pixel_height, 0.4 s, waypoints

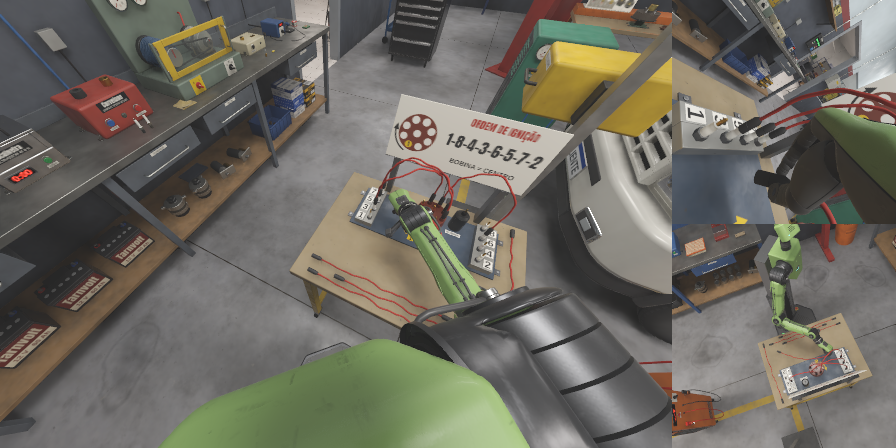R 232 657 515, 31 88 36, -32 -25 91, 4, tips 17 33 124, 16 58 125, 7 45 62, -10 43 55. Base. Head -18 56. Camera 799, 0 83 56, 100 0 0

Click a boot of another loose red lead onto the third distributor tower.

R421192194494493458496t500510497i501490497m500500500r500500500 B500500500
